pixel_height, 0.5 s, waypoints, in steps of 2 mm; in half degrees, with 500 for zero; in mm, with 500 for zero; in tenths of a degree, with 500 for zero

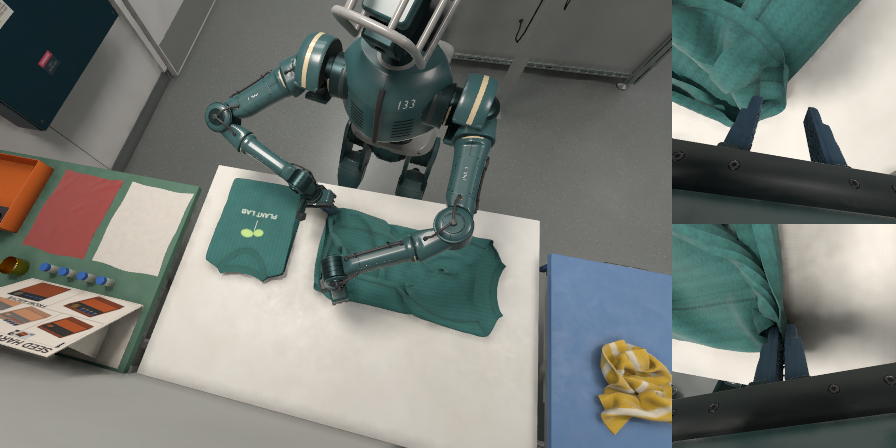R -84 1060 450, 37 93 -9, -90 38 21, 4. L -57 1005 158, -2 99 -10, 23 -10 -97, 46. Base. Camera 1886, -6 93 35, 100 6 0

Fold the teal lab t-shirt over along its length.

R329211413500500500499 L337292438500483502500 B500500500
